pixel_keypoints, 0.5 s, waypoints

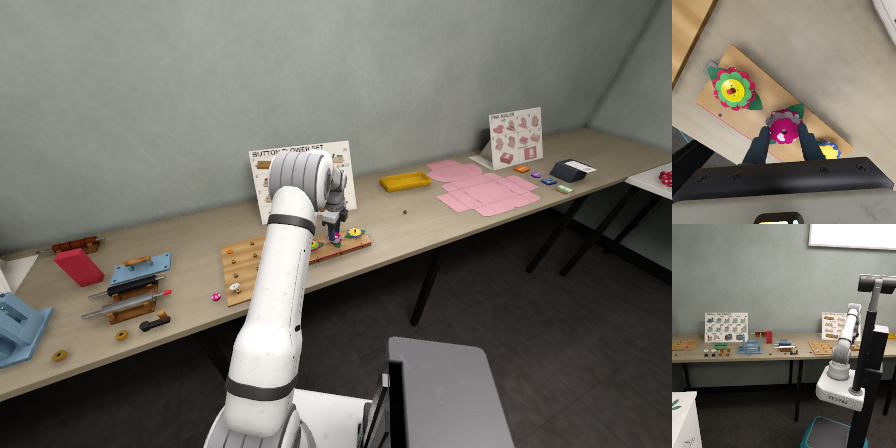R -6 36 947, 0 78 63, 36 -58 73, 40. Base. Head -82 39. Camera 684, 0 -78 -63

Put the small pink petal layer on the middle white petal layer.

R497477506493525501501507510 B501500500
